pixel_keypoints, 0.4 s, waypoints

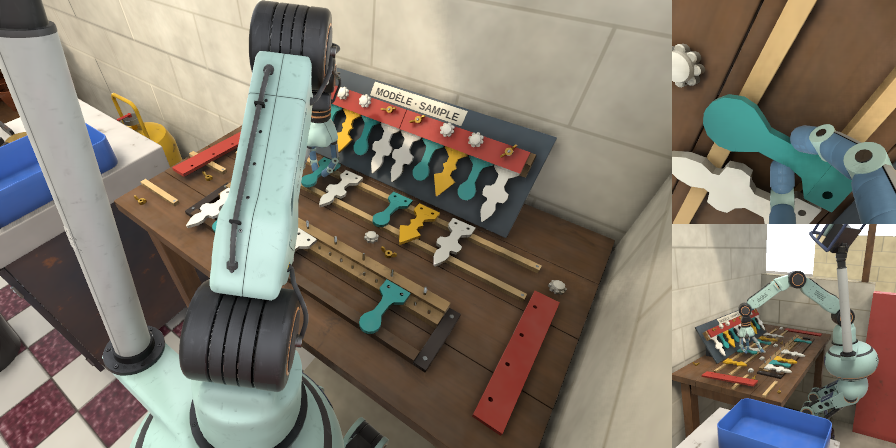R -46 -141 1028, -3 74 67, 60 -52 61, 68, tips 0 -95 140, 14 6 148, -14 6 148. Base. Camera 676, -2 -70 -71

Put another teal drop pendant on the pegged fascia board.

R476333441467410449486392443i478499490m522499490 B500500500
